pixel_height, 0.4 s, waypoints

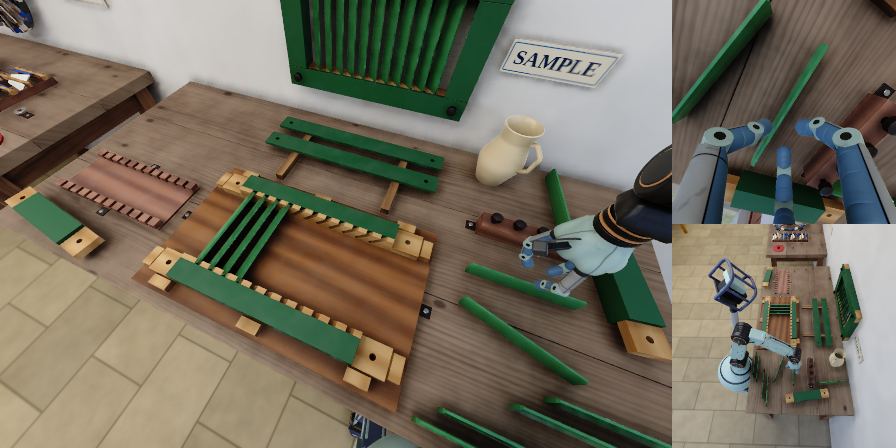R 395 448 188, -1 100 0, 40 1 92, 32, tips 0 -24 147, 21 12 147, -20 12 147. Base. Head 23 56. Camera 517, 0 83 56, 100 0 0

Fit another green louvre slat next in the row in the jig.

R524281019500500500499t500500500i500500500m499500500
